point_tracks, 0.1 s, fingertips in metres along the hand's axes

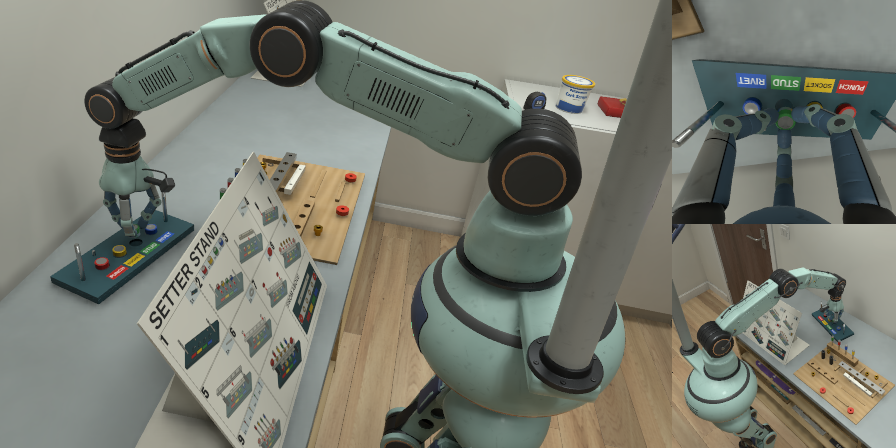R -394 2 1058, -9 83 55, -77 29 -56, 19, tips 0 -16 146, 16 9 146, -15 9 146. Base. Camera 688, 10 -83 -56
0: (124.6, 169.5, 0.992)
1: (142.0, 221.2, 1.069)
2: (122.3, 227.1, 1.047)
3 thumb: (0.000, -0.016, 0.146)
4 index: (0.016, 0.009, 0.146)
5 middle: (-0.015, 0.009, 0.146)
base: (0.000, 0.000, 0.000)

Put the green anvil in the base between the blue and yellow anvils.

0: (125.4, 173.8, 0.996)
1: (138.7, 226.0, 1.069)
2: (126.6, 229.6, 1.056)
3 thumb: (0.000, -0.008, 0.142)
4 index: (0.006, 0.003, 0.141)
5 middle: (-0.005, 0.005, 0.142)
